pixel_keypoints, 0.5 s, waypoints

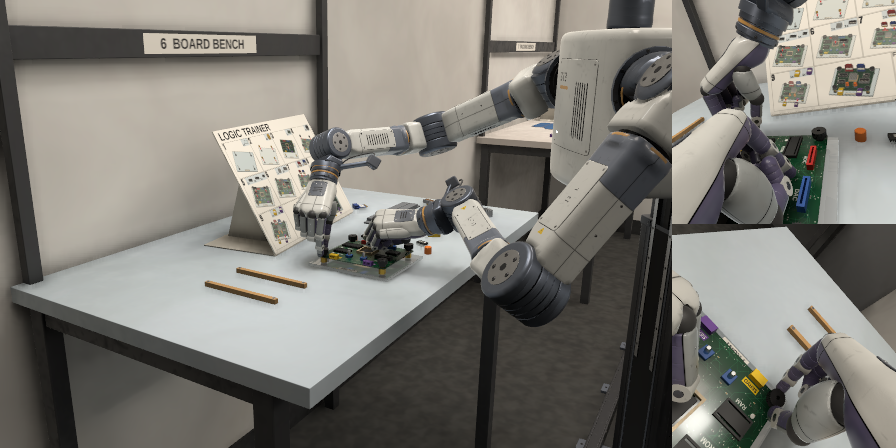R -28 48 1298, 0 96 26, -30 25 -92, 6, tips 13 32 124, 15 62 126, 7 45 69, -9 41 62, -22 39 56. L 89 47 1336, -32 64 70, 92 38 8, 0, tips 21 -44 81, 17 -51 125, 6 -44 74, -10 -40 66, -22 -39 59. Base. Camera 433, 0 -96 -27

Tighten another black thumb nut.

R485450501488531503483538498t488499500i513500500m500500500r500500500l500500500 L559486504543545503535539503t500500500i499495501m500500500r500500500l500500500 B500500500
